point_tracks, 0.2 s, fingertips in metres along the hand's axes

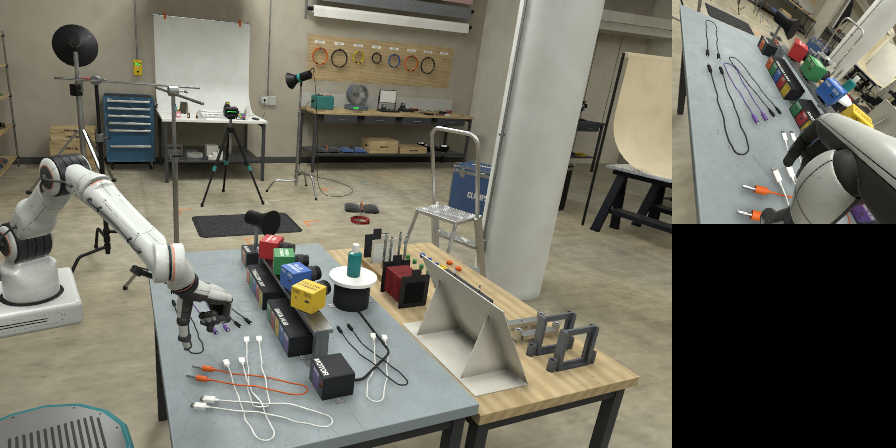R -357 291 1323, -9 94 32, 43 -25 87, 44, tips 22 19 176, 22 107 170, 9 62 105, -14 57 93, -31 55 85. Base. Camera 836, 8 -95 -31
0: (199.3, 292.6, 1.285)
1: (191.0, 339.2, 1.295)
2: (207.1, 328.5, 1.351)
3 thumb: (0.022, 0.019, 0.176)
4 index: (0.022, 0.107, 0.170)
5 middle: (0.009, 0.062, 0.105)
6 ring: (-0.014, 0.057, 0.093)
7 little: (-0.031, 0.055, 0.085)
base: (0.000, 0.000, 0.000)

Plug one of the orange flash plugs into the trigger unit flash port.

0: (206.5, 309.5, 1.283)
1: (201.2, 355.5, 1.296)
2: (211.5, 345.7, 1.343)
3 thumb: (0.022, 0.029, 0.161)
4 index: (0.024, 0.097, 0.156)
5 middle: (0.008, 0.061, 0.106)
7 little: (-0.030, 0.055, 0.085)
